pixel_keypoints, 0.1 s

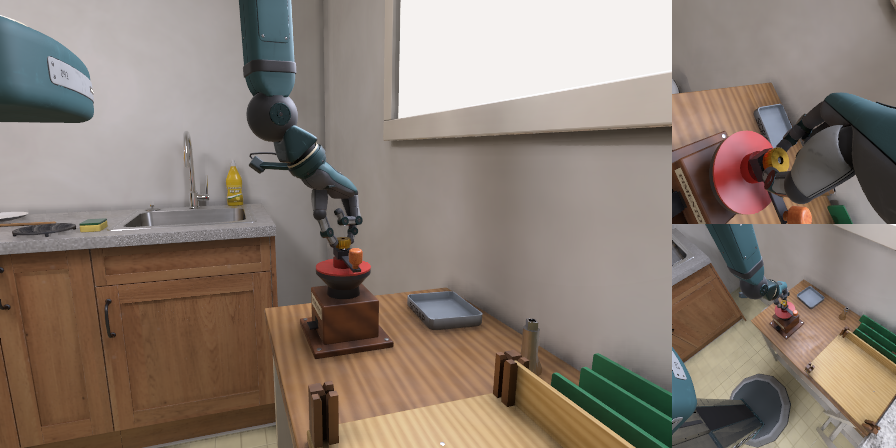R 9 26 684, 12 99 8, 78 -15 61, 10, tips 16 31 122, 16 68 124, 7 44 72. Base. Camera 1189, -1 -98 -19

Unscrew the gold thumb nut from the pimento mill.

R491421511495524492513516512t499486502i499507501m500500503 B500500500
